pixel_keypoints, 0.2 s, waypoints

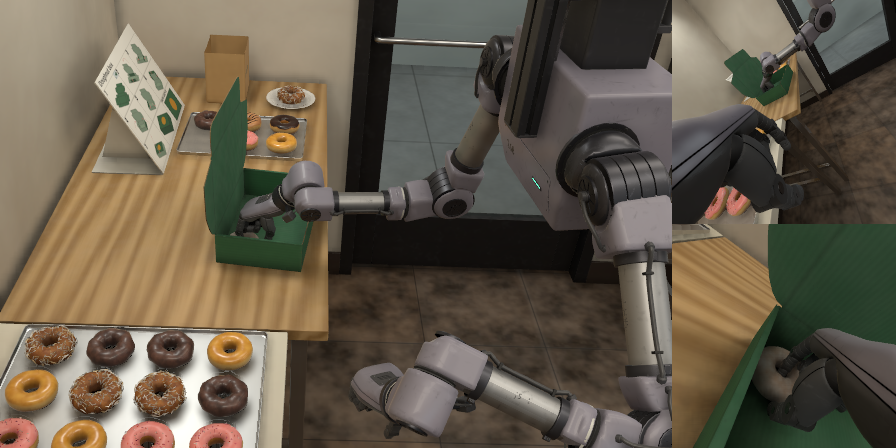R -193 45 1778, -12 81 58, -96 -24 14, 17, tips 15 24 124, 22 68 126, 5 44 67, -12 42 59, -27 39 54. L 73 299 1189, -11 71 69, 31 69 -66, 30, tips 15 -16 124, 23 -77 126, 5 -44 74, -11 -40 66, -27 -37 60. Base. Camera 1922, 5 -82 -57

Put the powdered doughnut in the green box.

R421461498427527497409520498t500499500i500501500m500500500r500500500l500500501 L557715500549799501540763499t500500500i500500500m500500500r500500500l500500500 B500500500
